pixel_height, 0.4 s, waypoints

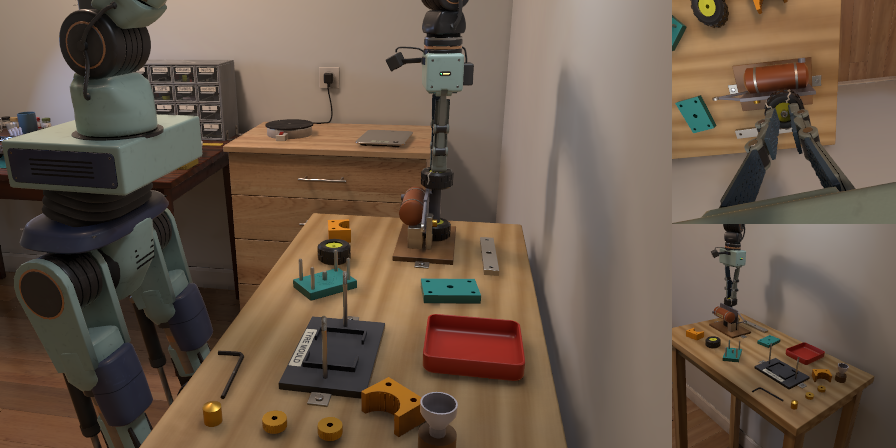R 178 269 1075, 0 100 0, 5 0 100, 17. Base. Camera 430, -1 34 94, 100 1 0

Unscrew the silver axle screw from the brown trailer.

R437157161500604500499 B500500500
